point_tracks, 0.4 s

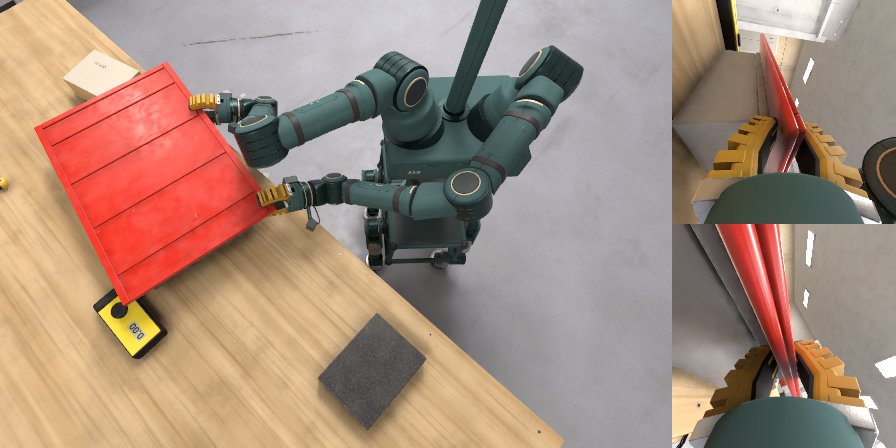R -393 -316 1093, -96 6 -26, 19 -53 -83, 15. L -182 -49 970, -91 22 -34, 19 -52 -83, 15. Camera 982, -2 -41 -91
0: (237.6, 109.6, 1.124)
1: (193.7, 113.8, 1.108)
2: (192.3, 104.0, 1.079)
10: (306.9, 193.6, 1.011)
11: (261.2, 199.0, 0.956)
12: (260.8, 206.9, 0.985)

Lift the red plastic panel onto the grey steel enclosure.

0: (237.7, 110.4, 1.126)
1: (193.5, 112.1, 1.103)
2: (192.8, 106.2, 1.085)
10: (307.4, 194.6, 1.014)
11: (261.8, 200.9, 0.964)
12: (261.4, 205.7, 0.981)
